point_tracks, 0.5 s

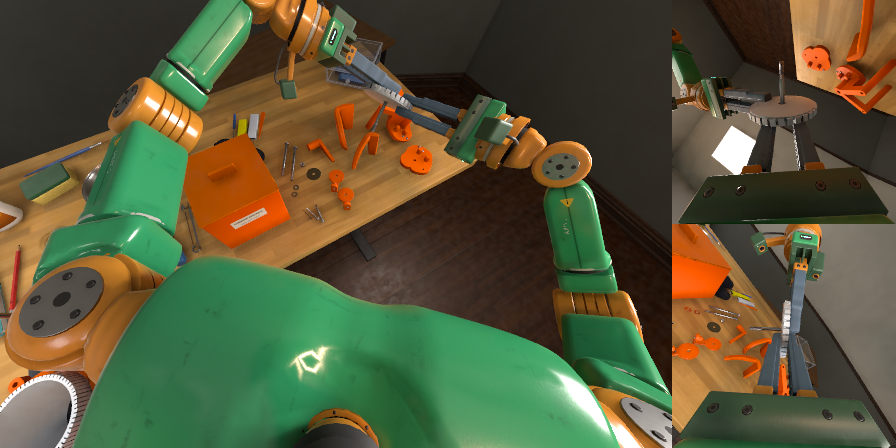R 120 -200 390, -70 -55 45, 41 -83 -37, 9. L 90 -234 397, 84 25 48, -32 -49 81, 21. Camera 501, 0 -39 -92
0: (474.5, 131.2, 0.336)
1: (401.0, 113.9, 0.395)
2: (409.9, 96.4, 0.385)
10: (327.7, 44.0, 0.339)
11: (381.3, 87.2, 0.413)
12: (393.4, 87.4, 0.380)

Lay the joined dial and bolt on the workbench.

0: (475.0, 137.3, 0.345)
1: (403.8, 120.7, 0.408)
2: (409.3, 109.1, 0.401)
10: (301.2, 13.6, 0.307)
11: (364.3, 66.6, 0.382)
12: (375.9, 64.9, 0.348)
